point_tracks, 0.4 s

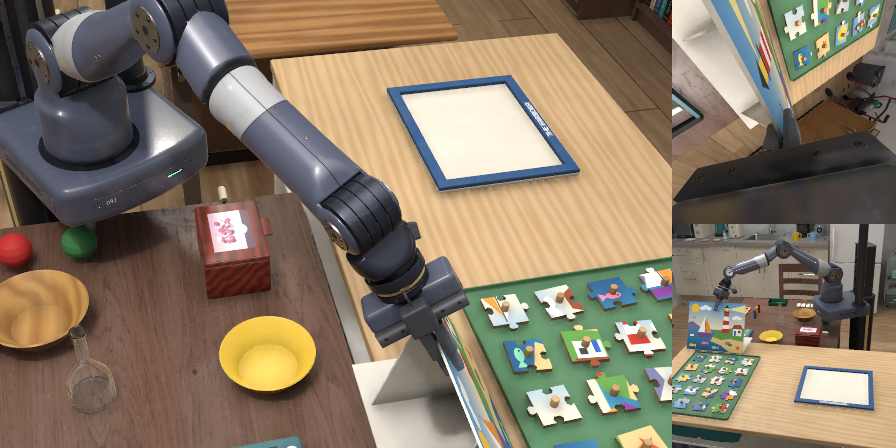R 135 162 1017, 48 77 42, 87 -47 -15, 3. Base. Camera 1011, 3 -75 -66
0: (403.4, 284.9, 0.967)
1: (440.7, 364.3, 1.019)
2: (457.9, 355.8, 1.015)
base: (0.000, 0.000, 0.000)

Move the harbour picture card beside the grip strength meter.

0: (402.3, 289.0, 0.969)
1: (440.9, 367.4, 1.021)
2: (456.0, 360.0, 1.018)
base: (0.000, 0.000, -0.001)
